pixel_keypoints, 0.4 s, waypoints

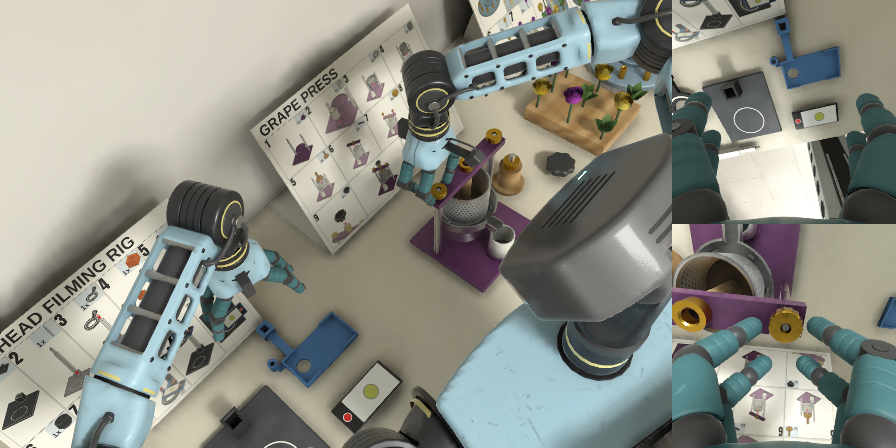R 155 -68 1000, 13 56 82, -60 70 -38, 35, tips 18 -25 131, 19 26 131, -19 19 129, -19 -19 129. L -120 110 871, 13 56 82, 85 -49 20, 112, tips 19 66 131, 19 -66 131, -19 -66 131, -19 66 131. Base. Camera 1014, -13 -55 -82

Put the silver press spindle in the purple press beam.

R617306477619368482612403477t500500500i500499500m500506502r500495502 L394549500 B500500500
